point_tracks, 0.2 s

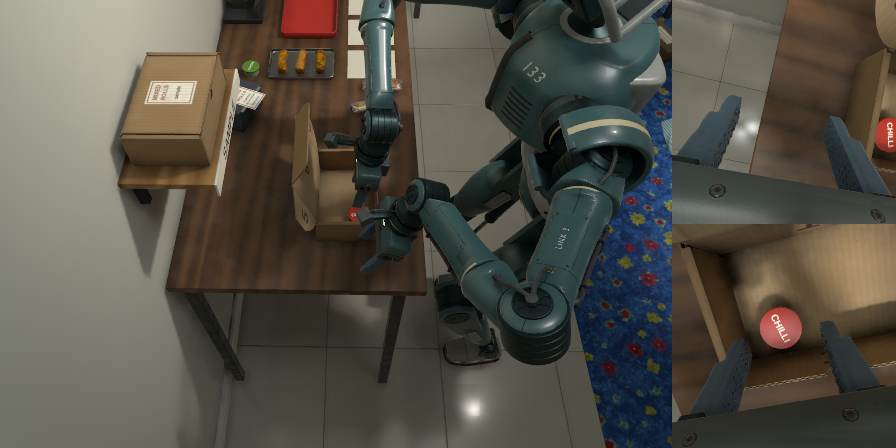R 48 -75 1197, -17 54 83, 0 -84 54, 58. L 61 54 1070, -46 48 75, 0 -84 54, 68. Base. Camera 1078, -2 -54 -84
0: (368.7, 155.0, 1.098)
1: (357.0, 203.7, 1.176)
2: (356.2, 175.6, 1.218)
10: (398.4, 221.6, 0.980)
11: (365.1, 231.5, 1.094)
12: (366.2, 269.9, 1.047)
base: (0.000, 0.000, 0.000)

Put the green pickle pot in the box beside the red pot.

0: (372.7, 131.2, 1.113)
1: (358.1, 181.1, 1.189)
2: (357.2, 152.7, 1.233)
10: (398.4, 221.4, 0.980)
11: (365.1, 231.3, 1.094)
12: (366.3, 269.7, 1.047)
